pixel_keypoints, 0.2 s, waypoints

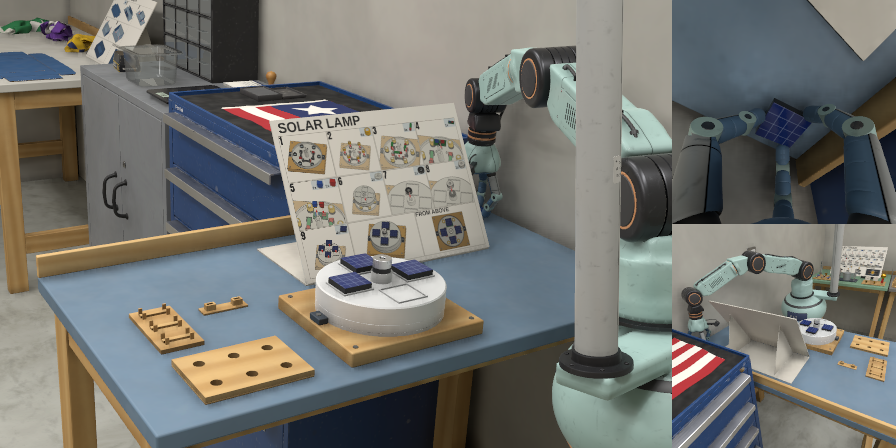R 303 -38 2013, -4 92 40, -61 -34 72, 51, tips 0 -32 145, 30 16 146, -31 15 146. Base. Camera 655, 4 -94 -34

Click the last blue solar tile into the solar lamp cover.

R649385488653469491634456486t500505498i488495497m511496496 B500500500
